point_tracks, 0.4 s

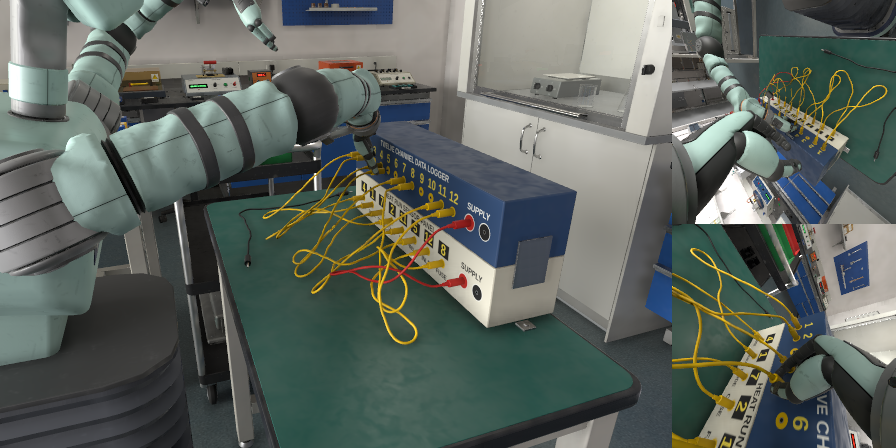R 77 -115 1023, 35 84 42, -8 -42 90, 2, tips 9 29 104, 13 49 105, 5 38 53. L -135 -381 1035, 51 46 72, -32 -68 66, 8, tips 13 -25 105, 13 -54 105, 5 -36 63. Base. Camera 458, -1 -92 -39
0: (352.5, 114.1, 0.972)
1: (372.7, 169.4, 1.013)
2: (371.2, 166.1, 1.032)
3: (0.009, 0.029, 0.104)
4: (0.013, 0.049, 0.105)
5: (0.005, 0.038, 0.053)
10: (233.1, -2.9, 0.948)
11: (269.3, 39.4, 1.044)
12: (272.3, 45.3, 1.026)
13: (0.013, -0.025, 0.105)
14: (0.013, -0.054, 0.105)
15: (0.005, -0.036, 0.063)
base: (0.000, 0.000, 0.000)

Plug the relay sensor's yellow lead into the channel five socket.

0: (356.1, 114.4, 0.975)
1: (376.0, 169.4, 1.016)
2: (374.6, 166.4, 1.034)
3: (0.012, 0.040, 0.101)
4: (0.015, 0.039, 0.102)
10: (233.3, -2.9, 0.948)
11: (269.3, 39.4, 1.045)
12: (272.5, 45.4, 1.026)
15: (0.005, -0.036, 0.062)
